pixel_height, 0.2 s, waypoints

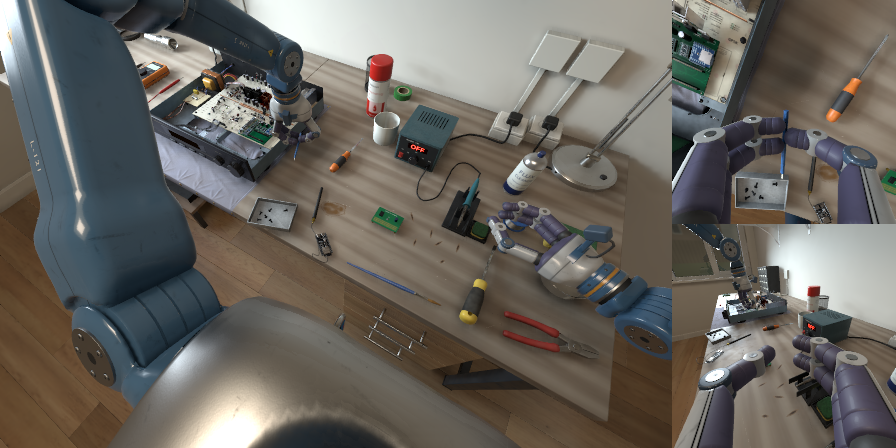R 298 428 268, -56 17 81, 83 0 56, 19, tips 0 -18 145, 12 17 147, -12 18 147. L -102 509 561, 3 99 14, 99 -1 -16, 0, tips 0 9 129, 12 -7 131, -12 -7 130. Camera 607, -1 86 52, 100 1 0

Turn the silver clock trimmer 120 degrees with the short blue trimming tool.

R501217179500500500501t500499500i500501499m500501500 L286125131518474500500t500489493i500508495m500508495
